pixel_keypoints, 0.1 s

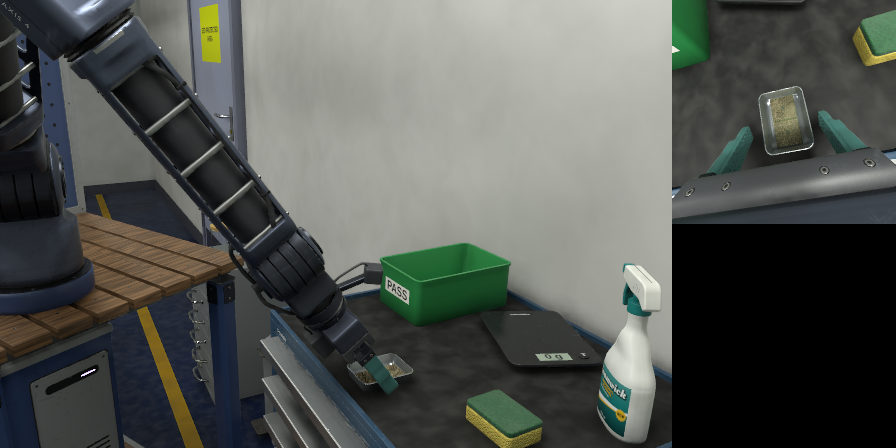R 51 209 861, 52 71 47, 43 26 -86, 91. Camera 473, 0 -96 -29

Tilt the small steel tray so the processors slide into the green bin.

R491633500522694481546729521
